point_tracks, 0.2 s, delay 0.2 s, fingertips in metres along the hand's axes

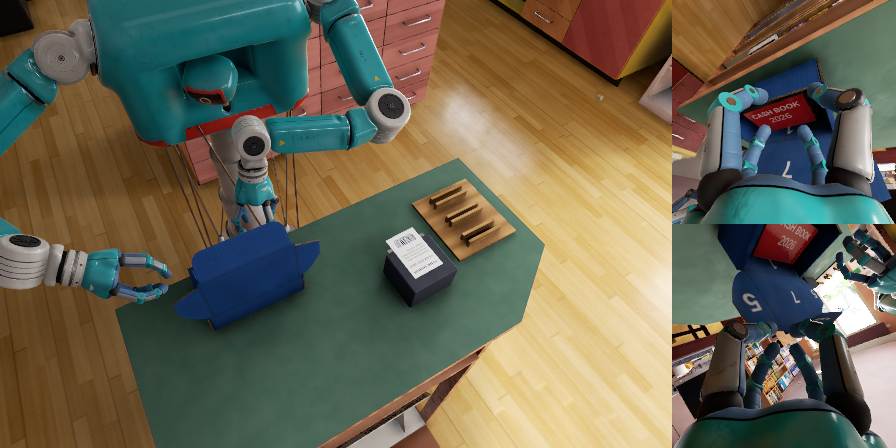R -315 102 804, 84 20 50, 50 -64 -58, 24, tips 0 -19 122, 17 0 121, 0 18 122, -15 0 121. L -179 1 992, -7 79 61, 67 -42 61, 60, tips 0 41 124, 32 0 124, 0 -32 124, -33 0 124. Base. Camera 918, 1 -59 -81
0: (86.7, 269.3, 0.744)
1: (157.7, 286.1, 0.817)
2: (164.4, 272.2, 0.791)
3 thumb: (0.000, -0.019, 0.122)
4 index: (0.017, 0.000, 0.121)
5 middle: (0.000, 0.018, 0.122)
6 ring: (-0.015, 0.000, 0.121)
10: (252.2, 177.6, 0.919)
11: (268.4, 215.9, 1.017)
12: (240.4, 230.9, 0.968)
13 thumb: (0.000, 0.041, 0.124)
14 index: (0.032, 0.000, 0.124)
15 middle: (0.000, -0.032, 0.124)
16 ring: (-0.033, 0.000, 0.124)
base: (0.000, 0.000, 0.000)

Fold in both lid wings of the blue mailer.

0: (79.3, 288.5, 0.718)
1: (151.5, 302.4, 0.800)
2: (158.8, 279.9, 0.786)
3 thumb: (0.000, -0.021, 0.123)
4 index: (0.020, 0.000, 0.123)
5 middle: (0.000, 0.021, 0.123)
6 ring: (-0.021, 0.000, 0.123)
10: (311.6, 156.5, 0.928)
11: (305.9, 206.6, 0.994)
12: (285.3, 204.7, 0.969)
13 thumb: (0.000, 0.021, 0.123)
14 index: (0.022, 0.000, 0.123)
15 middle: (0.000, -0.021, 0.123)
16 ring: (-0.020, 0.000, 0.123)
